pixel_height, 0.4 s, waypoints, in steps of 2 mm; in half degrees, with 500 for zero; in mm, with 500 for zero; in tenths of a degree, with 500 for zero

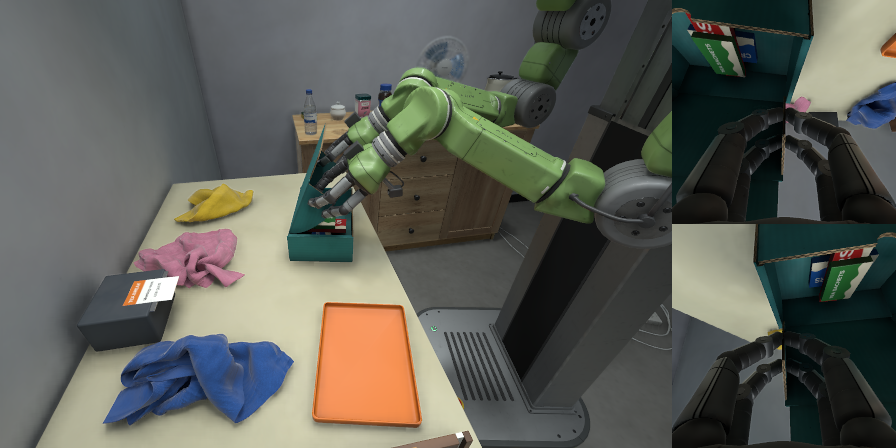R -22 315 698, -73 68 8, -13 -3 -99, 0, tips 18 -6 146, 18 6 146, -18 7 146, -18 -6 146. L -30 313 517, -74 68 -1, 5 4 -100, 0, tips 18 6 146, 18 -6 146, -18 -6 146, -18 6 146. Base. Camera 1179, 0 57 82, 100 0 0

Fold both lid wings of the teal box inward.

R333174421504496534500t500519489i500471482m500469481r500531480 L328215422499504534501t500480488i500529482m500530482r500471482 B500500500
